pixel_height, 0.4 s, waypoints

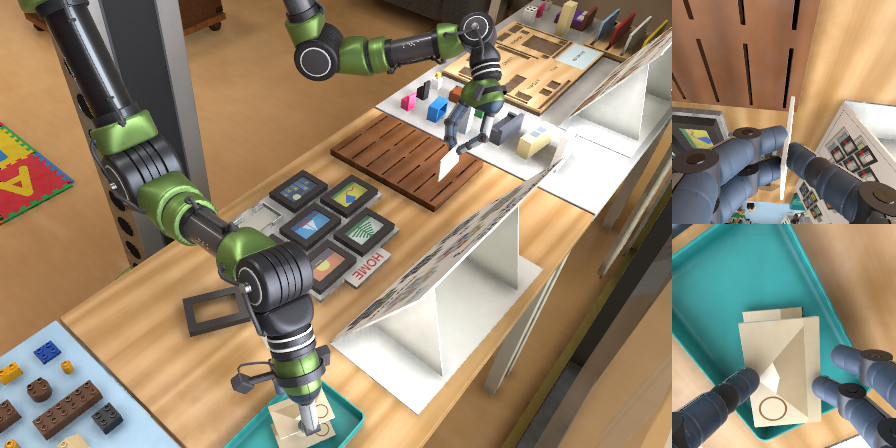R -29 767 384, 0 100 1, -41 -1 91, 41, tips 0 -25 146, 12 39 147, -12 26 148. L 285 716 954, -37 82 -43, 76 0 -65, 0, tips 0 8 144, 12 -5 146, -12 -5 146. Base. Camera 839, 2 71 71, 100 -4 0

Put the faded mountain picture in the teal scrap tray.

R297410073499500500485t500516495i500500500m500474491 L457146123t500469480i500530480m500531479 B500500500
